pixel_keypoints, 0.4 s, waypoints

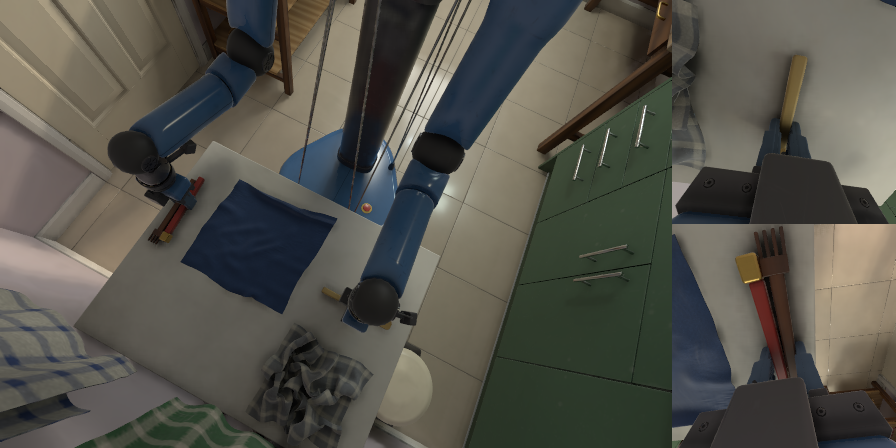R -373 -59 750, -8 30 95, -92 -40 4, 29. L 46 192 708, -8 30 95, 46 -84 30, 13. Base. Camera 1521, 8 -30 -95

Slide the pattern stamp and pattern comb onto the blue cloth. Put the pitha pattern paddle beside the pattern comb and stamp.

R325429491351464494343459492 L527618488521615488517628493 B500500500
